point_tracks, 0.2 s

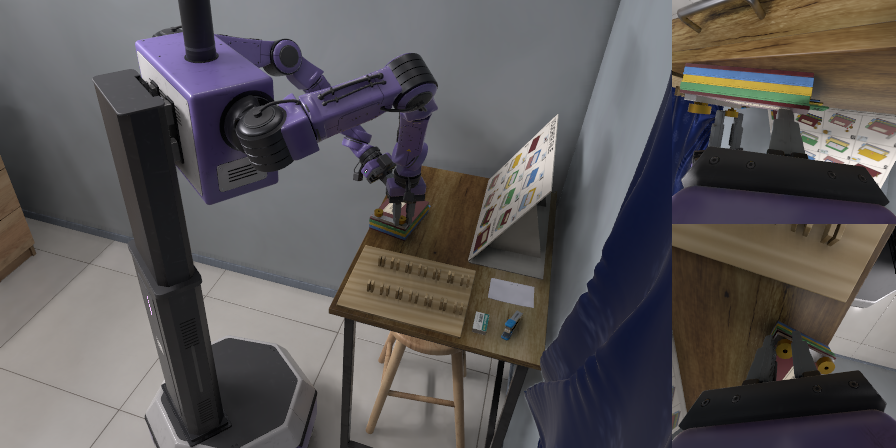R 180 -13 1545, -1 79 61, -99 7 -12, 24. L 187 -91 1667, 60 78 -20, 73 -41 55, 0. Base. Camera 992, 1 -80 -61
0: (405.5, 181.3, 1.472)
1: (409.5, 217.8, 1.548)
2: (393.5, 218.9, 1.543)
10: (373.8, 161.0, 1.692)
11: (401.1, 190.6, 1.673)
12: (396.6, 193.2, 1.662)
base: (0.000, 0.000, 0.000)

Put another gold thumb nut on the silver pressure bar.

0: (403.9, 181.0, 1.474)
1: (403.6, 219.1, 1.543)
2: (396.5, 217.1, 1.550)
10: (373.7, 162.4, 1.694)
11: (400.6, 192.3, 1.676)
12: (396.1, 194.9, 1.665)
